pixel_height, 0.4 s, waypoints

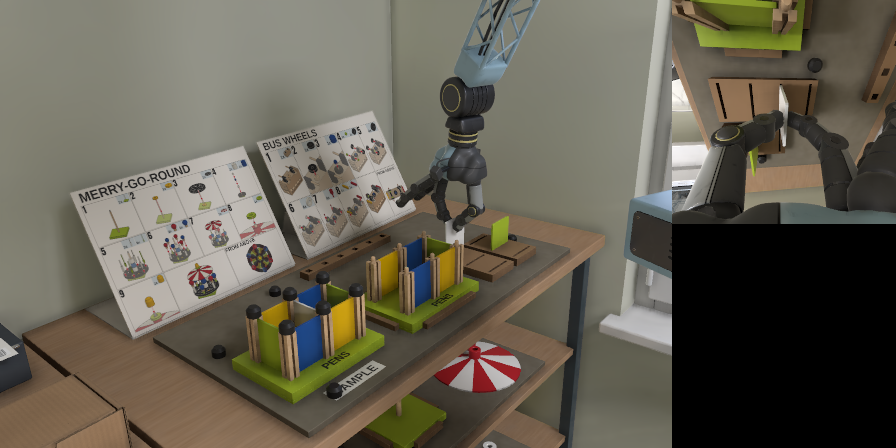R 232 516 1330, -7 100 7, -71 -10 70, 0, tips 0 -11 174, 30 126 155, 0 9 177, -30 126 156. Camera 627, -2 36 93, 100 5 0

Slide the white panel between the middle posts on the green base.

R451182203500518500500t500530482i500500500m500454467r500501500
